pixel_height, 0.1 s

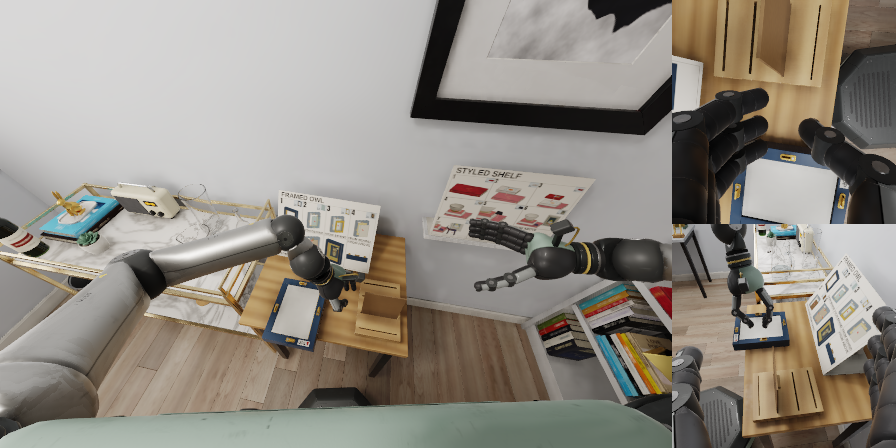R 314 415 276, -90 34 28, 27 -7 96, 126, tips 0 -75 145, 23 74 147, 0 74 147, -23 74 147. L 26 638 285, 38 92 8, -14 14 -98, 23, tips 0 21 144, 23 -21 146, 0 -20 146, -23 -20 146. Base. Camera 843, 0 75 66, 100 0 0

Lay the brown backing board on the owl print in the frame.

R479253428500500500500 L358291198499500497496t500495499i500503500m500503500r500503500 B500500500
